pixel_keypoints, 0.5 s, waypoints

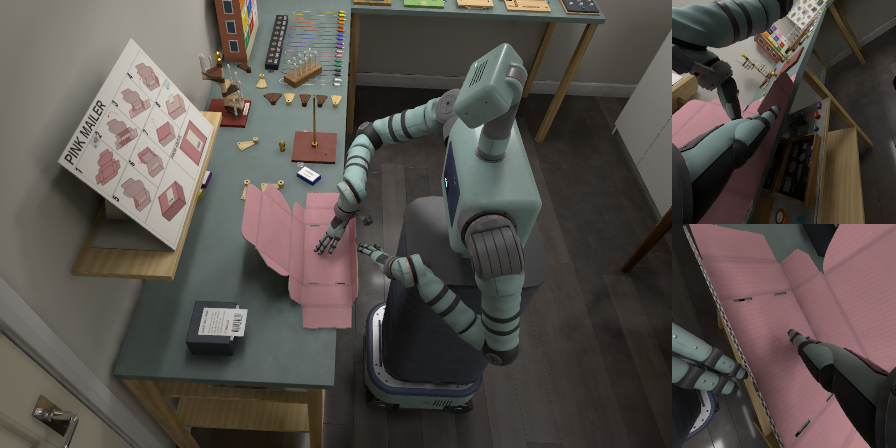R 26 51 1457, 35 47 81, -87 48 9, 25, tips 47 87 62, 23 121 81, 3 129 85. L 116 134 1412, -15 51 85, 64 70 -31, 22, tips 47 -87 63, 22 -120 82, 8 -123 92. Base. Camera 2042, 2 -63 -78

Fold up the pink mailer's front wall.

R491499508512521506504528506t500500500i500499501m498477518 L532532501533574495520558500t500500500i500500500m493492491 B500500500
